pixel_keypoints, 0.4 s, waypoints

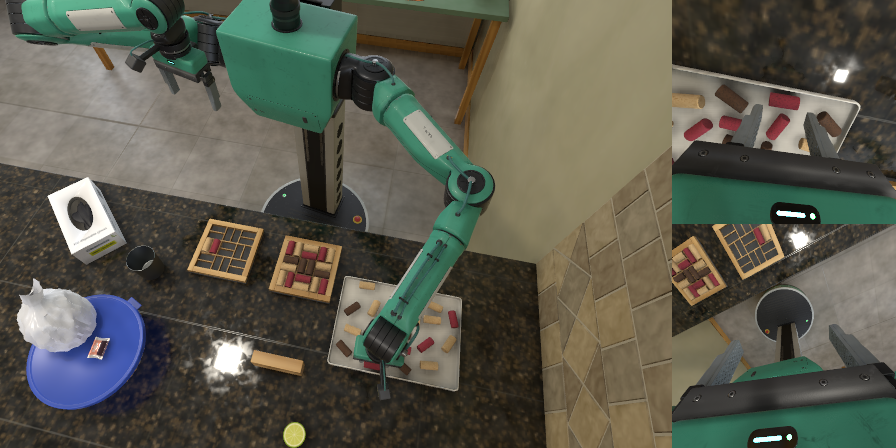R -327 -297 876, -1 50 87, -89 -40 22, 110. L 96 339 941, -1 51 86, -98 -16 8, 53. Base. Camera 1049, 0 -50 -87

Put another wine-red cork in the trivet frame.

R340239501382322500337295501 L541691533522703529550711529 B500500500
